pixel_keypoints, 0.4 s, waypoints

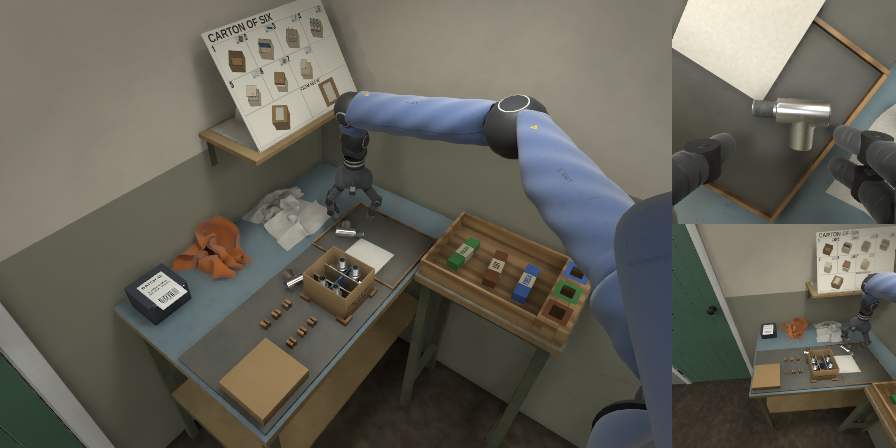R 52 -34 1387, 1 75 66, -99 -9 11, 83, tips 0 -54 176, 15 52 178, -15 52 178. Base. Camera 988, 0 -75 -67

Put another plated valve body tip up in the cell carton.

R516438500528480512499488490t500500500i500499500m500500500 B500500500
